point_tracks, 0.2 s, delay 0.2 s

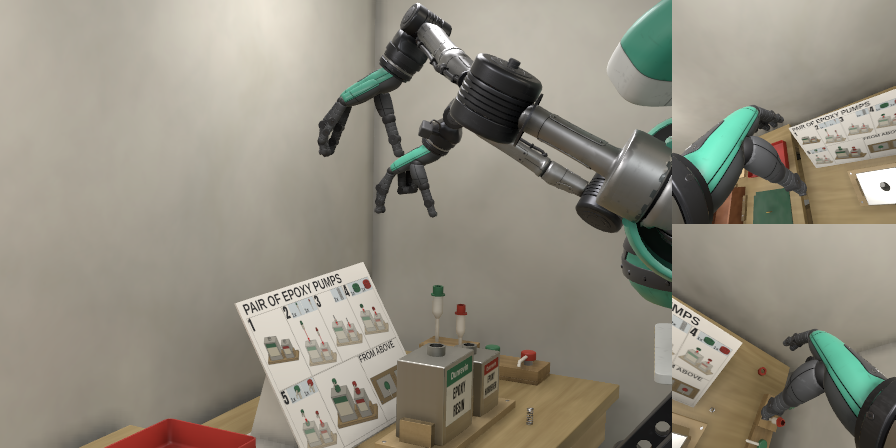R 140 -30 2118, 0 99 17, -85 -8 52, 96, tips 15 -12 123, 24 105 124, 6 106 125, -10 40 66, -21 39 60. L 45 -123 1730, 0 99 16, 96 5 -28, 96, tips 15 12 123, 21 -106 124, 4 -106 125, -13 -107 122, -28 -104 102. Base. Camera 674, 1 -99 -16
0: (405.4, 148.4, 2.098)
1: (431.0, 210.5, 2.088)
2: (379.7, 206.0, 2.148)
3: (0.015, -0.012, 0.123)
4: (0.024, 0.105, 0.124)
5: (0.006, 0.106, 0.125)
6: (-0.010, 0.040, 0.066)
7: (-0.021, 0.039, 0.060)
10: (362.8, 73.9, 1.710)
11: (396.9, 149.0, 1.713)
12: (328.4, 147.0, 1.746)
13: (0.015, 0.012, 0.123)
14: (0.021, -0.106, 0.124)
15: (0.004, -0.106, 0.125)
16: (-0.013, -0.107, 0.122)
17: (-0.028, -0.104, 0.102)
base: (0.000, 0.000, 0.000)

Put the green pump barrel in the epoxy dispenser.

0: (406.4, 148.3, 2.099)
1: (431.8, 210.4, 2.088)
2: (380.5, 205.9, 2.148)
4: (0.023, 0.106, 0.124)
6: (-0.010, 0.041, 0.067)
10: (364.1, 73.5, 1.711)
11: (398.0, 148.6, 1.714)
12: (329.6, 146.5, 1.747)
base: (-0.024, -0.031, -0.182)
